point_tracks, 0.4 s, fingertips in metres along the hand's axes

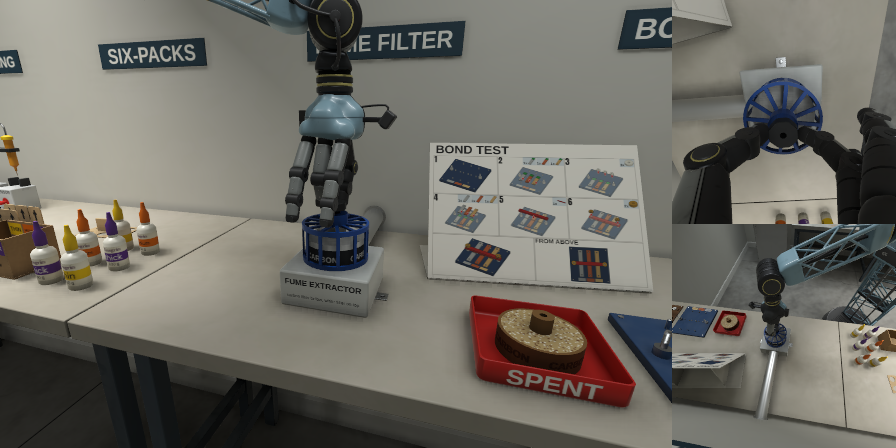R -2 -44 626, 0 95 31, -41 28 -87, 34, tips 0 -30 176, 30 99 175, 0 27 178, -30 97 176. Camera 334, 0 -95 -31
0: (333.8, 128.7, 0.589)
1: (339.9, 195.0, 0.649)
2: (327.6, 201.7, 0.602)
3 thumb: (0.000, -0.030, 0.176)
4 index: (0.030, 0.099, 0.175)
5 middle: (0.000, 0.027, 0.178)
6 ring: (-0.030, 0.097, 0.176)

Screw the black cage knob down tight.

0: (328.3, 105.3, 0.574)
1: (340.1, 173.4, 0.646)
2: (324.1, 182.4, 0.579)
3 thumb: (0.000, -0.044, 0.176)
4 index: (0.030, 0.114, 0.165)
5 middle: (0.000, 0.039, 0.178)
6 ring: (-0.030, 0.117, 0.163)
